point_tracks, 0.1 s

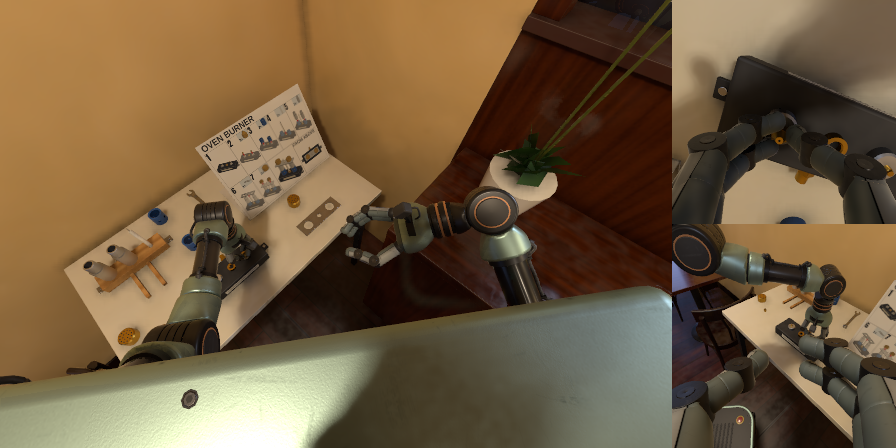R 31 32 522, -89 24 40, -8 -92 38, 24, tips 0 -21 145, 12 20 146, -12 20 146. L -295 94 868, 0 48 88, -41 80 -44, 2, tips 0 10 145, 12 -7 146, -12 -12 145. Base. Head -8 61. Camera 874, 0 -48 -88
0: (414.3, 225.0, 0.474)
1: (352.4, 250.7, 0.513)
2: (350.1, 228.8, 0.530)
3: (0.000, -0.021, 0.145)
4: (0.012, 0.020, 0.146)
5: (-0.012, 0.020, 0.146)
10: (229.1, 235.8, 0.763)
11: (240.0, 255.5, 0.863)
12: (243.9, 249.6, 0.873)
13: (0.000, 0.010, 0.145)
14: (0.012, -0.007, 0.146)
15: (-0.012, -0.012, 0.145)
base: (0.000, 0.000, 0.000)
head: (-0.146, 1.067)

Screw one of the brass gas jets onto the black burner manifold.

0: (413.9, 224.6, 0.474)
1: (352.1, 250.4, 0.514)
2: (349.9, 228.7, 0.530)
10: (228.4, 235.3, 0.765)
11: (238.4, 253.7, 0.867)
12: (244.1, 250.4, 0.872)
13: (0.000, 0.002, 0.142)
14: (0.012, -0.001, 0.144)
15: (-0.012, -0.010, 0.144)
base: (0.000, 0.000, -0.001)
